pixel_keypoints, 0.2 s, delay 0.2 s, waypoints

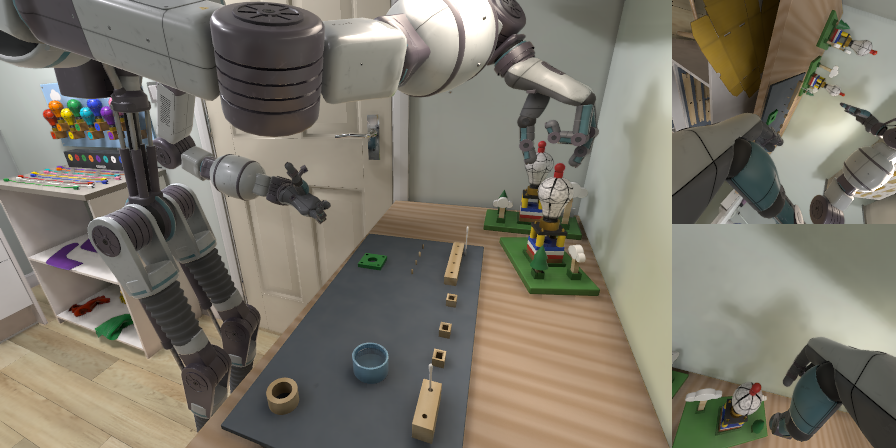R 391 -125 628, 10 92 37, 74 18 -65, 30, tips 21 23 154, 22 93 155, 8 54 92. L -76 -94 906, 6 -27 -96, -64 -75 17, 119, tips 21 14 152, 30 -130 154, 6 -130 154. Base. Camera 415, -7 -91 -40

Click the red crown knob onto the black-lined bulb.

R699292492679399491705401496t500500500i500499500m500500500 L471467500t500500500 B500500500
